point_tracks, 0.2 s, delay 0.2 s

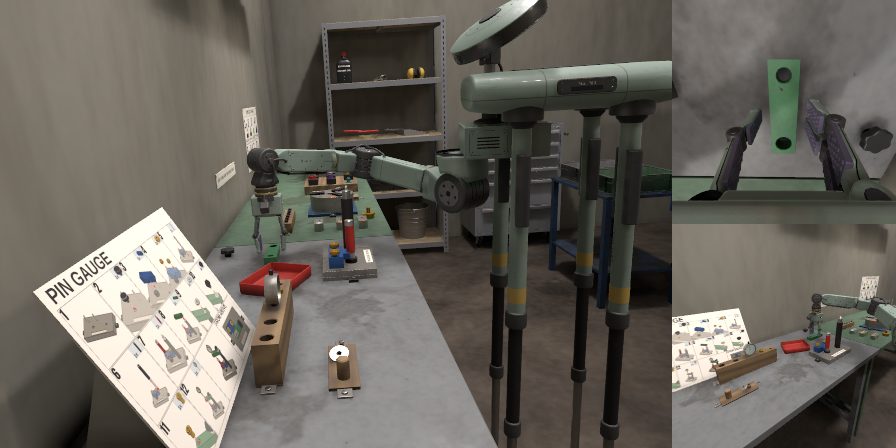R -187 61 1469, 7 97 24, -100 7 -2, 56. Base. Camera 446, -7 -97 -25
0: (266.3, 203.5, 1.440)
1: (283.6, 243.2, 1.470)
2: (257.1, 245.1, 1.469)
base: (0.000, 0.000, 0.000)

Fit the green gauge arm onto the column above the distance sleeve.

0: (267.0, 208.9, 1.445)
1: (284.1, 248.4, 1.475)
2: (257.7, 250.2, 1.473)
